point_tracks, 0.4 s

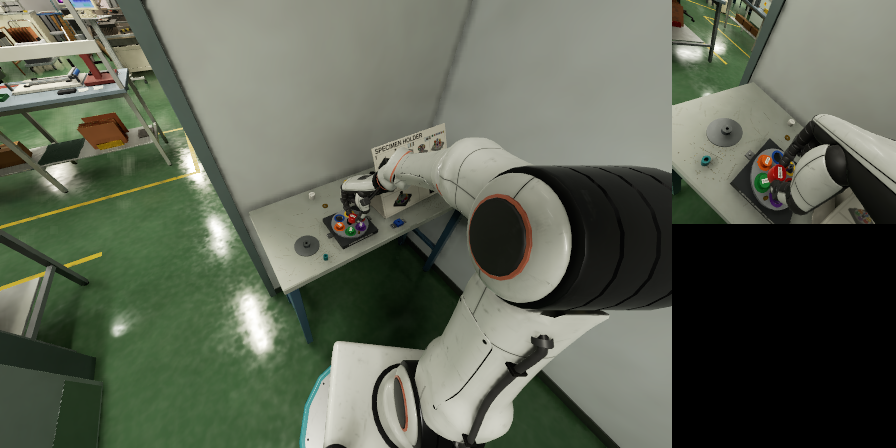R 64 -33 803, -1 66 75, -64 -58 50, 11, tips 21 44 176, 22 90 177, 9 64 89, -15 61 80, -31 59 72. Base. Head 6 48. Camera 722, 0 -66 -75
0: (355.2, 187.8, 0.713)
1: (355.8, 216.4, 0.795)
2: (349.8, 211.5, 0.811)
3: (0.021, 0.044, 0.176)
4: (0.022, 0.090, 0.177)
5: (0.009, 0.064, 0.089)
6: (-0.015, 0.061, 0.080)
7: (-0.031, 0.059, 0.072)
base: (0.000, 0.000, 0.000)
head: (0.099, 0.846)

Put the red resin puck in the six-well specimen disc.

0: (363.4, 178.5, 0.785)
1: (362.3, 204.6, 0.870)
2: (358.2, 202.2, 0.879)
3: (0.022, 0.053, 0.174)
4: (0.023, 0.082, 0.175)
6: (-0.015, 0.061, 0.079)
7: (-0.030, 0.059, 0.073)
